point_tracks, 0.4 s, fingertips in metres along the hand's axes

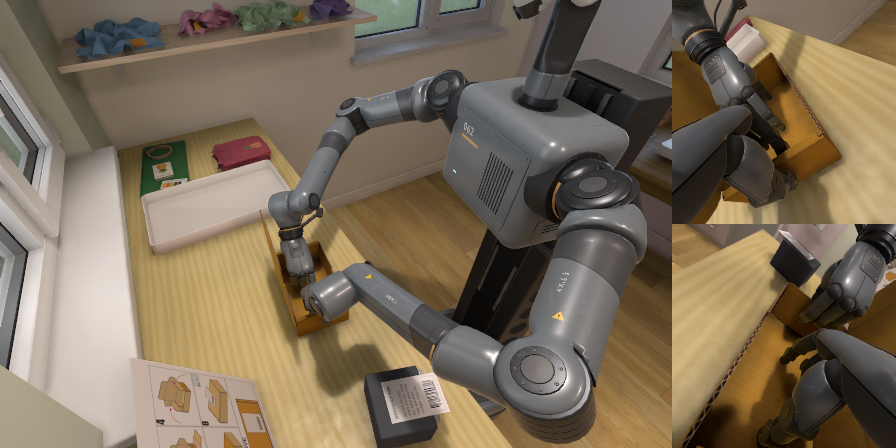R -82 159 950, 1 73 68, 28 65 -70, 54, tips 16 -1 124, 28 95 125, 6 44 74, -13 41 65. L -29 223 844, 4 78 63, 42 56 -72, 1, tips 16 -32 122, 24 -53 121, 6 -46 62, -14 -43 57. Base. Camera 783, -2 -73 -69
0: (301.8, 251.1, 0.868)
1: (302.2, 270.5, 0.976)
2: (308.2, 291.1, 0.924)
3 thumb: (0.016, -0.001, 0.124)
4 index: (0.028, 0.095, 0.125)
5 middle: (0.006, 0.044, 0.074)
6 ring: (-0.013, 0.041, 0.065)
10: (319.8, 281.2, 0.768)
11: (324.8, 317.4, 0.836)
12: (321.3, 310.9, 0.851)
13 thumb: (0.016, -0.032, 0.122)
14 index: (0.024, -0.053, 0.121)
15 middle: (0.006, -0.046, 0.062)
16 ring: (-0.014, -0.043, 0.057)
base: (0.000, 0.000, 0.000)

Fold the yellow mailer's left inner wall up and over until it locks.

0: (301.9, 254.2, 0.879)
1: (302.5, 272.6, 0.988)
2: (308.6, 293.4, 0.935)
3 thumb: (0.017, -0.003, 0.124)
5 middle: (0.006, 0.044, 0.073)
10: (319.6, 288.3, 0.779)
11: (324.7, 322.1, 0.850)
12: (321.4, 315.9, 0.864)
13 thumb: (0.020, -0.056, 0.113)
14 index: (0.023, -0.038, 0.114)
15 middle: (0.006, -0.045, 0.064)
16 ring: (-0.013, -0.043, 0.057)
